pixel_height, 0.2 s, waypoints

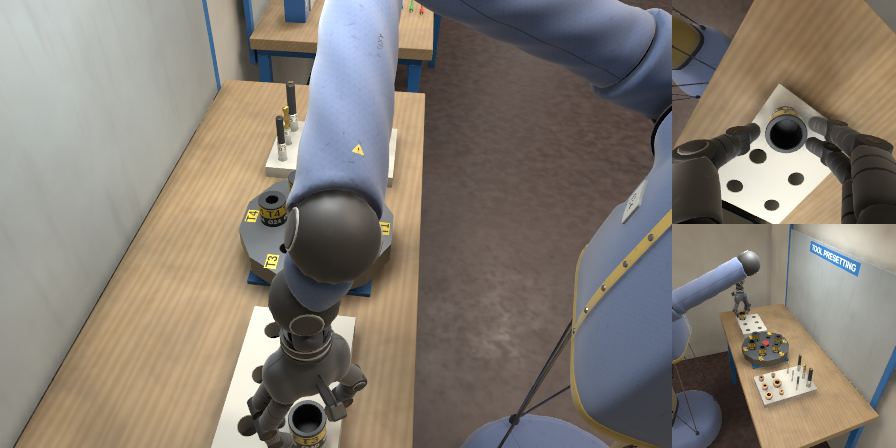R -38 709 348, -2 100 0, -91 -2 -42, 61, tips 0 -43 176, 15 41 178, -15 41 178. Base. Camera 805, 0 70 72, 100 0 0

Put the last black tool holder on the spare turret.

R308418089500500500490t500504500i500496500m500495500 B500500500
